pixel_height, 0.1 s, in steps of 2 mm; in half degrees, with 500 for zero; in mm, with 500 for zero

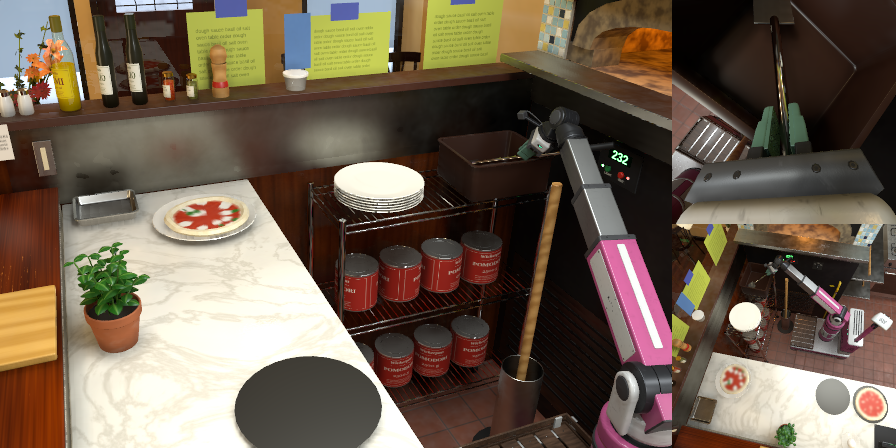R 641 794 2033, -45 78 45, 39 -28 88, 15. Camera 1989, 1 47 88, 100 -1 0

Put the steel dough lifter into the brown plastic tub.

R522154593493501499485
